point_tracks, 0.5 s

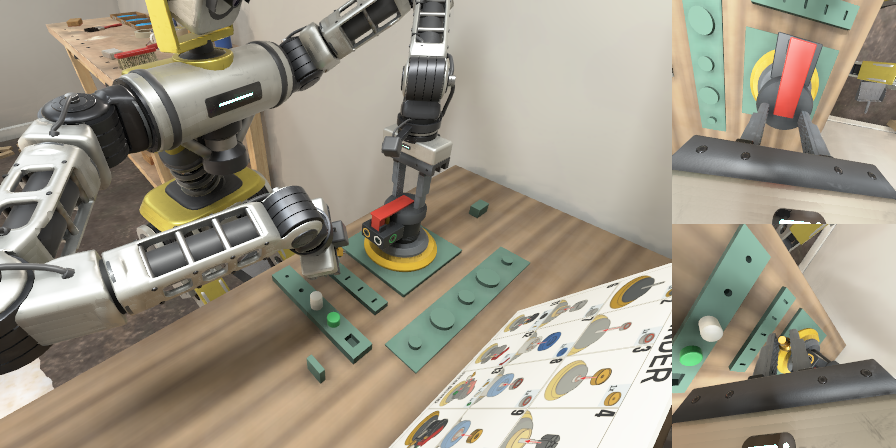R -8 49 626, 22 27 94, -17 -93 31, 17. L 135 -53 661, 1 78 63, -64 -48 60, 42. Base. Camera 1289, -1 -78 -63
0: (311.2, 234.3, 0.514)
1: (332.0, 261.3, 0.620)
2: (328.5, 240.9, 0.632)
10: (416.1, 133.7, 0.586)
11: (395.3, 187.3, 0.680)
12: (420.7, 201.6, 0.643)
base: (0.000, 0.000, 0.000)

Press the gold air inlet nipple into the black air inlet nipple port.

0: (307.4, 223.9, 0.532)
1: (350.8, 247.0, 0.623)
2: (340.4, 236.6, 0.639)
10: (415.4, 137.7, 0.591)
11: (394.9, 190.5, 0.684)
12: (420.2, 204.7, 0.647)
